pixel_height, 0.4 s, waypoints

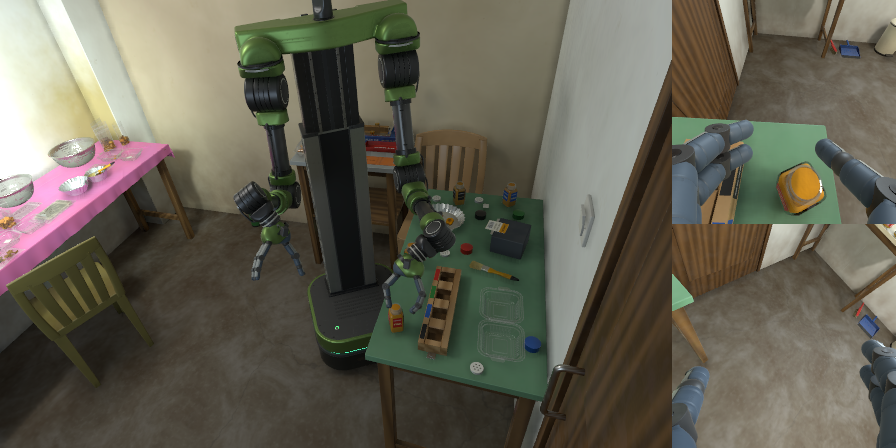R -265 850 901, 2 72 -70, -80 -41 -44, 126, tips 0 -75 146, 12 74 147, -12 74 147. L 83 960 837, -29 61 -73, -93 0 37, 53, tips 0 36 145, 12 -34 147, -12 -34 147. Base. Camera 1091, -7 61 79, 99 11 0

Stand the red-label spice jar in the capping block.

R278272241i500500500m500500500 L393292124487455502501t500500500i500500500m500500500
